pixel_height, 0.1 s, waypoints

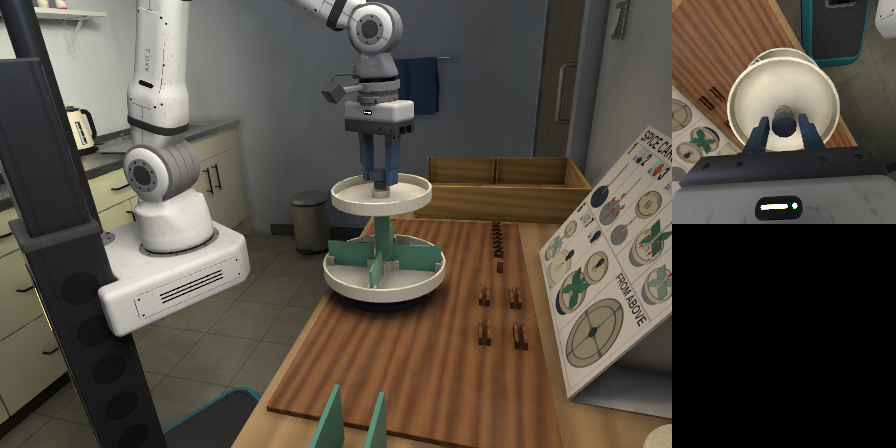R 59 198 691, -1 100 0, -67 -1 74, 42. Base. Camera 428, -3 38 93, 100 8 0

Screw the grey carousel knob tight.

R379174230500466500500 B500500500
